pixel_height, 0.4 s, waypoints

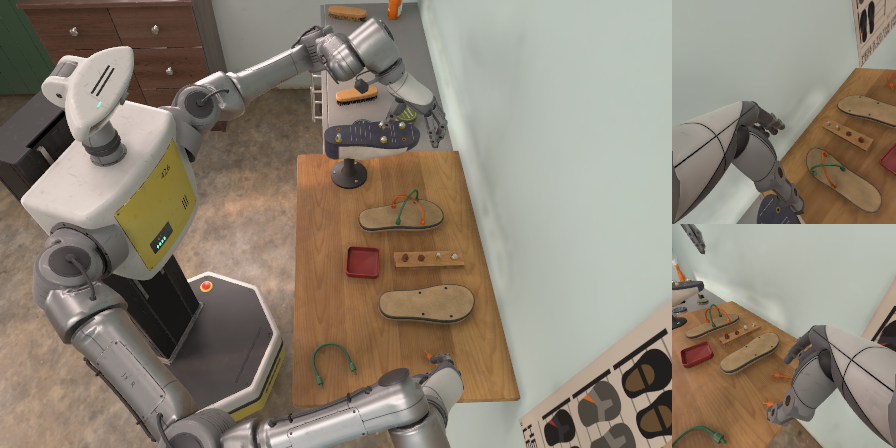R 155 914 304, -26 85 46, 87 0 48, 48, tips 11 5 134, 16 91 133, 7 47 80, -11 44 72. L 167 767 803, 0 100 0, -95 0 32, 104, tips 9 10 133, 25 -112 135, 6 -113 135, -11 -113 131. Base. Camera 1063, 0 81 58, 100 0 0

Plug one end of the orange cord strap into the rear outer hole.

R411383065500500500477t504517488i501484490m500500500 L409133296 B500500500
